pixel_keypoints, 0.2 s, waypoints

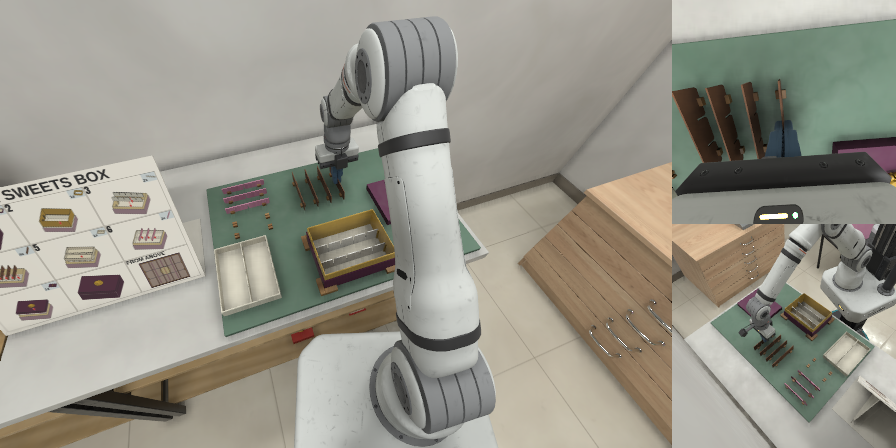R 2 -136 860, 0 60 80, 94 -27 20, 1. Camera 651, 0 -59 -80

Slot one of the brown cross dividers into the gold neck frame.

R500377483497426487502425485
